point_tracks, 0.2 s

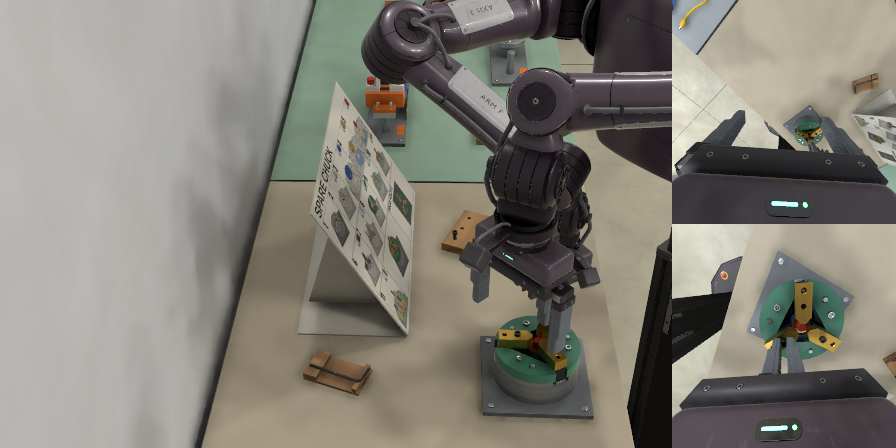R 335 143 1507, 5 79 61, -90 31 -32, 8. L 217 110 1143, 6 79 61, -63 -45 64, 110. Base. Camera 1161, -5 -79 -61
0: (553.8, 255.1, 1.434)
1: (554.5, 310.7, 1.512)
2: (540.1, 316.6, 1.503)
10: (522.8, 236.6, 1.070)
11: (477.2, 288.4, 1.184)
12: (558.4, 343.7, 1.101)
base: (0.000, 0.000, 0.000)

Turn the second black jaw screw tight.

0: (553.0, 255.4, 1.434)
1: (552.9, 313.6, 1.507)
2: (540.2, 314.2, 1.508)
10: (522.8, 236.7, 1.070)
11: (477.3, 288.6, 1.184)
12: (558.5, 343.8, 1.101)
